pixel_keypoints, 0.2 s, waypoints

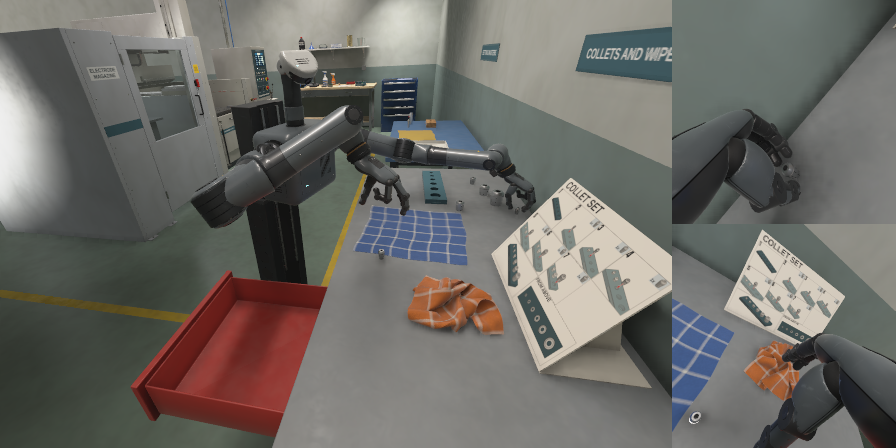R 125 -52 821, 5 88 48, 87 20 -46, 96, tips 17 -13 122, 29 106 123, 6 107 125, -13 40 67. L 707 -67 1198, 8 88 47, -87 -17 46, 28, tips 17 -24 123, 26 -70 124, 6 -69 125, -13 -40 66. Base. Camera 1430, -5 -88 -48

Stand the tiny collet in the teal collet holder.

R547404500t500500500r500500500 L685431502674474499684475504t500495500i500502500m500503499r500500499 B500500500
